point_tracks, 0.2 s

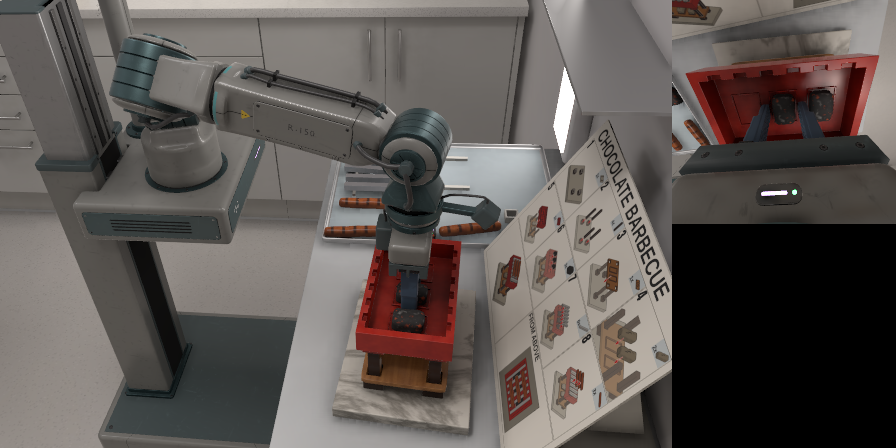R 101 86 869, 5 77 64, -19 63 -75, 38. Base. Camera 1637, -5 -77 -63
0: (412.6, 218.0, 0.792)
1: (412.5, 272.5, 0.890)
2: (407.8, 303.3, 0.847)
base: (0.000, 0.000, 0.000)

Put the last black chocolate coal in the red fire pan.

0: (413.1, 207.4, 0.783)
1: (413.3, 262.4, 0.883)
2: (407.8, 295.7, 0.835)
